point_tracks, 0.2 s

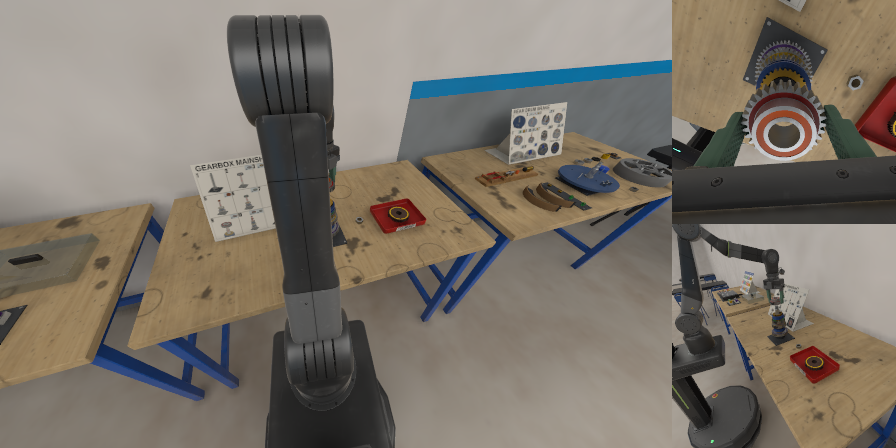R -41 -134 752, 1 71 70, 67 -53 53, 73. Camera 688, 0 -71 -70
0: (321.1, 149.5, 0.668)
1: (312.9, 189.4, 0.727)
2: (332.2, 177.4, 0.776)

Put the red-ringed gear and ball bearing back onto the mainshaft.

0: (321.2, 150.5, 0.671)
1: (314.1, 189.4, 0.733)
2: (331.2, 178.7, 0.777)
